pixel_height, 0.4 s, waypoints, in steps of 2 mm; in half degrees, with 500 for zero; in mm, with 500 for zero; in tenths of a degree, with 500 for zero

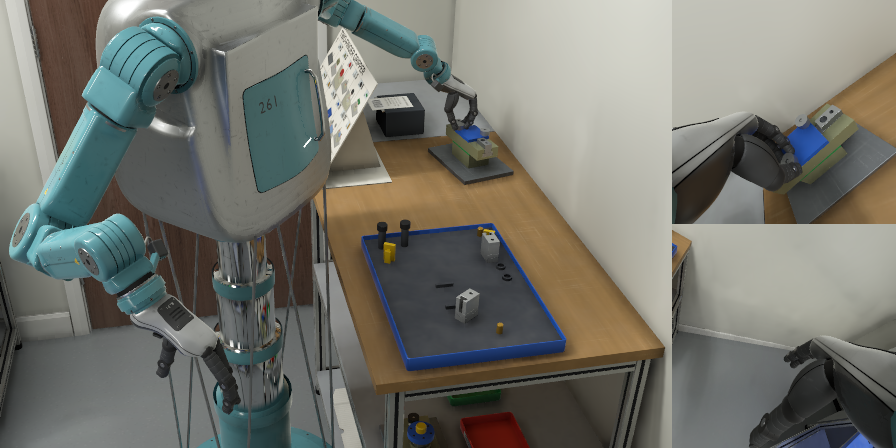R -195 795 893, 0 100 0, 86 0 -51, 96, tips 15 -12 123, 21 106 124, 4 106 125. L 303 933 2017, -1 100 0, -94 -1 -35, 14, tips 21 -34 123, 25 -63 125, 5 -63 124. Base. Camera 1888, 0 52 85, 100 1 0

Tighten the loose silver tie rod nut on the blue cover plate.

R196384547 L459122478501540500486t492484493i498509497m501507497 B500500500
